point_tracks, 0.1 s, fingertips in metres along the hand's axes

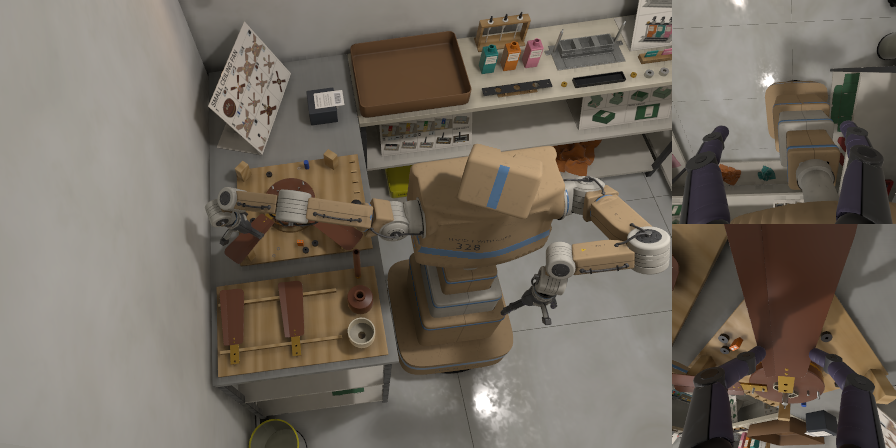R -275 21 1843, 32 23 92, -77 -51 39, 50, tips 0 -29 146, 0 38 147. L 578 254 1631, 7 45 89, -99 13 1, 126, tips 0 75 146, 0 -74 147. Base. Camera 1754, -7 -45 -89
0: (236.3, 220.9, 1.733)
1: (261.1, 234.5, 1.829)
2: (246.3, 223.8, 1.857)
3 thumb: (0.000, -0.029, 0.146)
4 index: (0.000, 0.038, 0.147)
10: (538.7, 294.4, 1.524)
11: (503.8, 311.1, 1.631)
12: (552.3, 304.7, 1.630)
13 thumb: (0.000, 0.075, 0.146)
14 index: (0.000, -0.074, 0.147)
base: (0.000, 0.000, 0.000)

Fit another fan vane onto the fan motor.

0: (236.7, 221.6, 1.737)
1: (259.8, 233.9, 1.836)
2: (248.2, 225.5, 1.858)
3 thumb: (0.000, -0.016, 0.142)
4 index: (0.000, 0.018, 0.143)
10: (538.6, 294.5, 1.524)
11: (503.7, 311.1, 1.631)
12: (552.2, 304.7, 1.630)
